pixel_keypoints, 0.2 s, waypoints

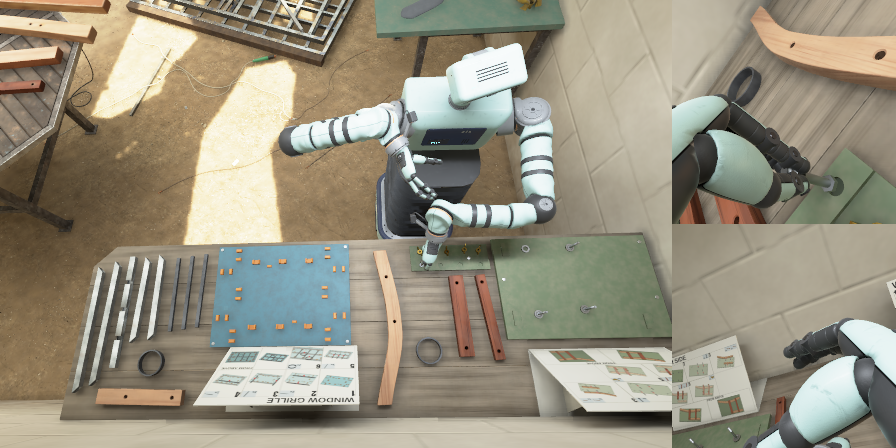R 258 -118 959, 92 33 19, -26 91 -33, 81, tips 13 -10 103, 18 89 104, 3 90 105. L 295 123 1238, 5 36 93, 16 -92 35, 0, tips 12 -32 105, 20 -42 105, 6 -46 105. Base. Camera 2136, -5 -36 -93

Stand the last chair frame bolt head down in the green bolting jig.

R557405500 L602533477595545479595554479t501496499i500499499m500501500
